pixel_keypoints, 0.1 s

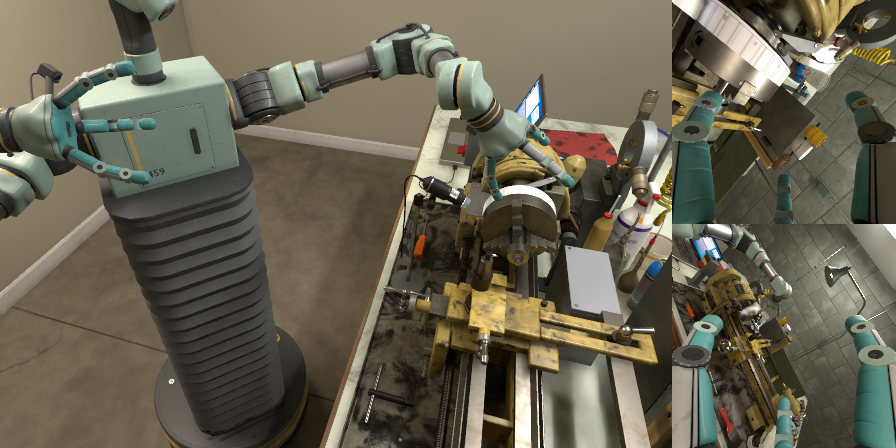R -282 -141 642, 97 -9 21, 23 22 -95, 142, tips 0 -82 147, 71 41 147, -71 41 147. L 382 -100 868, 71 57 41, 41 -81 42, 142, tips 0 82 147, 71 -41 147, -71 -41 147. Camera 930, -1 -77 -64

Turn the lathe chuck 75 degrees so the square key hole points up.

R209357500 L662360499705375500687470499m500500500
